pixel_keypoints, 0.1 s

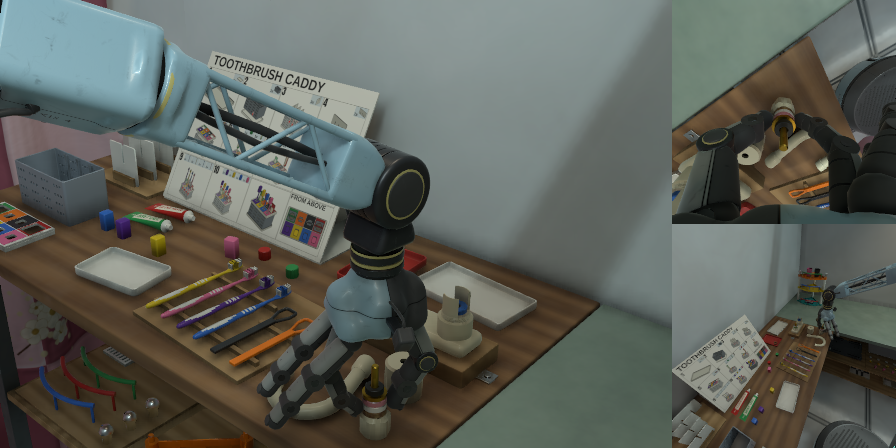R 46 206 1020, 0 90 43, -97 10 -20, 27, tips 0 -27 176, 30 124 157, 0 24 179, -30 124 157. Camera 683, 0 -90 -44

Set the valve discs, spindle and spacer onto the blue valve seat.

R539626500549752498525757502t500512496i500494504m500481492r500494504
